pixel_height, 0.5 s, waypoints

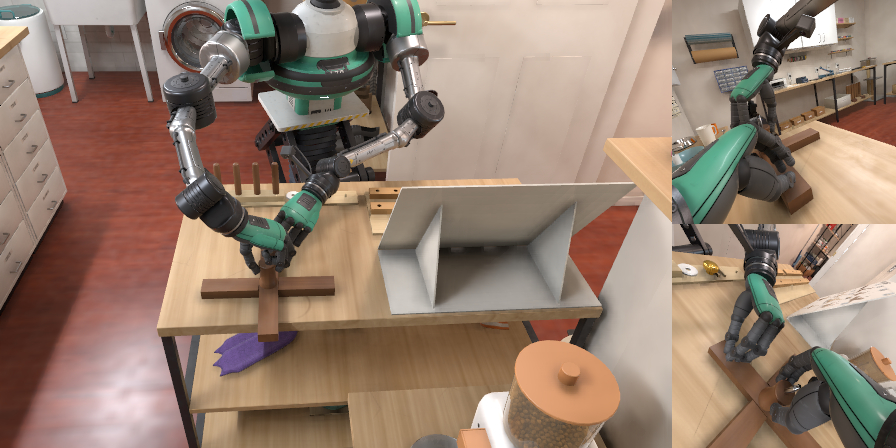R -114 690 770, 0 100 0, 93 0 37, 26, tips 15 27 124, 24 68 125, 6 68 125, -10 41 66, -22 39 59. L -120 720 870, -54 78 -30, 12 43 89, 4, tips 16 -37 124, 24 -57 125, 6 -57 125, -10 -40 66, -22 -39 59. Base. Camera 757, 2 61 80, 100 -3 0

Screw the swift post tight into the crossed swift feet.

R265265066500569501481t504535485i498482494m499481492r500500495l502500496 L269247029501500499514t495514502i500501500m500500500r500500500l500500500 B500500500
